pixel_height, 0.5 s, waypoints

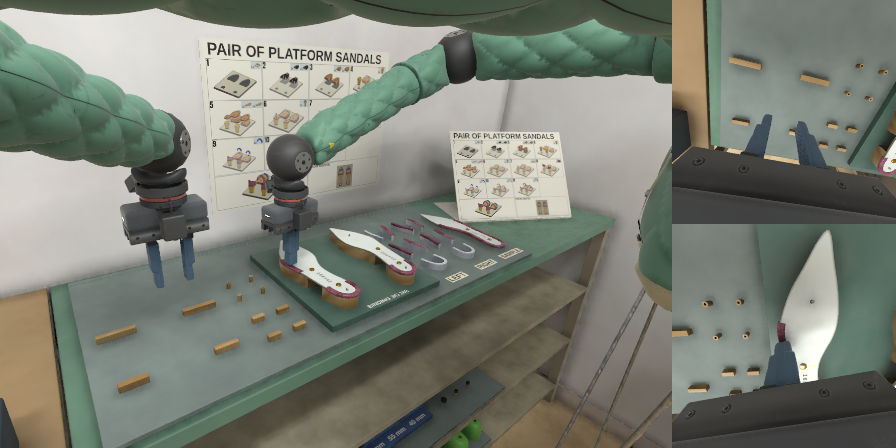R -78 368 716, 0 100 0, 68 0 74, 0. L -243 313 536, 0 100 0, 80 0 60, 34. Camera 441, 2 37 93, 100 -4 0

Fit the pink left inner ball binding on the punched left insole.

R316238091500513500521 L174272131500500500500
